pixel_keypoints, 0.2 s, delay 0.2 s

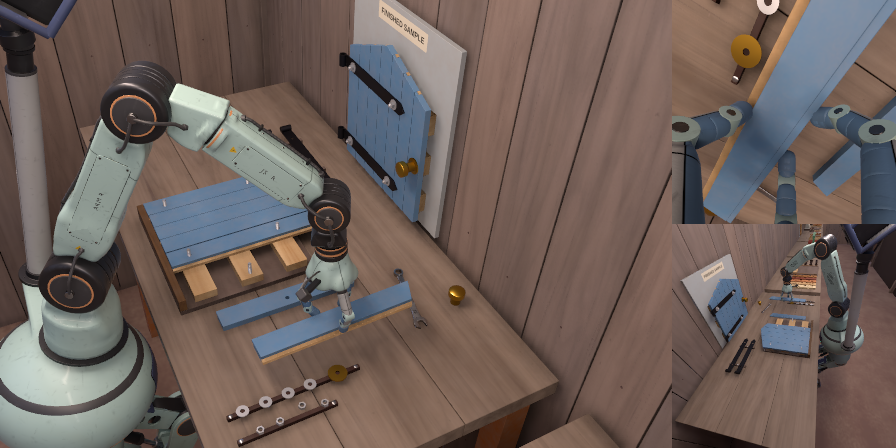R -5 171 1305, 2 80 60, -45 -52 72, 55, tips 0 -40 147, 28 19 146, -27 19 146. Base. Camera 1070, 2 -76 -65

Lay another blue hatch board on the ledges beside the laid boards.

R451533513461620517449592508t500510498i496494499m504494498 B500500500
